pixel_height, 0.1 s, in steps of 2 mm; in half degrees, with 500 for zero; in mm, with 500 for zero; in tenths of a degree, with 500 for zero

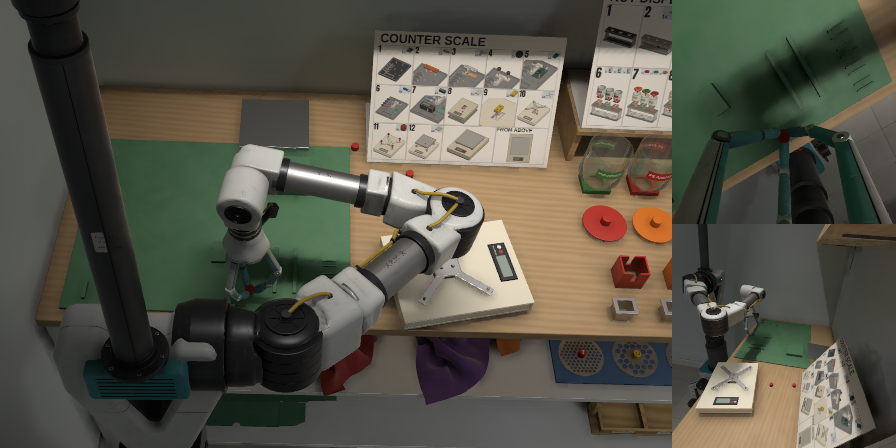R -109 1331 805, 0 100 0, 45 0 -89, 12, tips 0 -13 198, 11 6 198, -11 7 198. Base. Camera 2161, 4 81 59, 100 -5 0

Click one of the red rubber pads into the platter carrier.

R249286418500500500488t500514495i483490492m518489492 B500500500
